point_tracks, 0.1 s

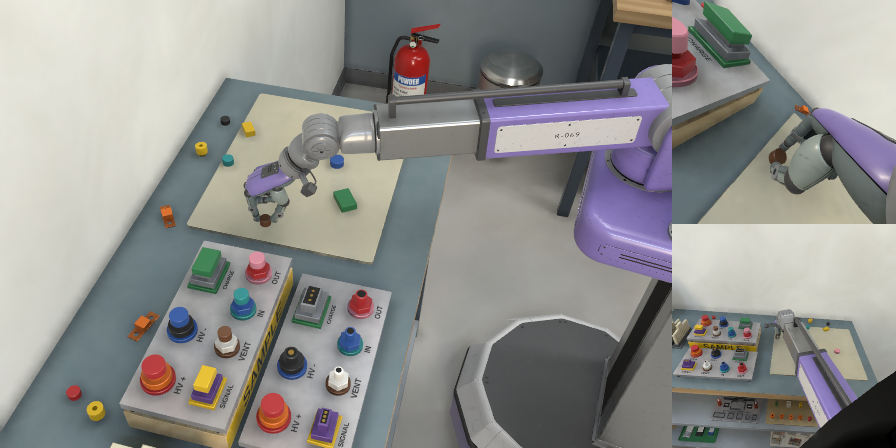R -141 -15 1434, -1 69 72, -100 -5 3, 2, tips 15 32 121, 16 66 123, 7 32 74, -8 29 67, -17 31 58. Base. Camera 1086, 1 -69 -72
0: (260.8, 171.4, 1.347)
1: (270.3, 215.8, 1.434)
2: (259.4, 215.3, 1.434)
3: (0.015, 0.032, 0.121)
4: (0.016, 0.066, 0.123)
5: (0.007, 0.032, 0.074)
6: (-0.008, 0.029, 0.067)
7: (-0.017, 0.031, 0.058)
base: (0.000, 0.000, 0.000)

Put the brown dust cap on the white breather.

0: (268.1, 177.3, 1.294)
1: (277.1, 223.1, 1.380)
2: (266.8, 222.6, 1.381)
3: (0.016, 0.037, 0.120)
4: (0.017, 0.060, 0.122)
6: (-0.008, 0.029, 0.066)
7: (-0.016, 0.031, 0.060)
